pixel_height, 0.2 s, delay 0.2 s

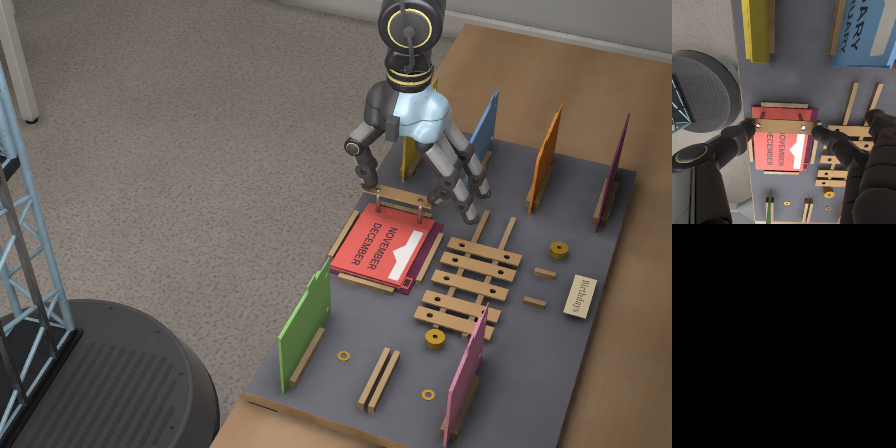R 87 912 1088, -1 100 -2, 92 0 -39, 76, tips 0 -51 175, 30 110 167, 0 48 176, -30 111 168. Camera 1002, -1 67 74, 100 1 0

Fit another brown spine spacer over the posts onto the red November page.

R401201058500500500485t500506499i500500500m500492499r500500500
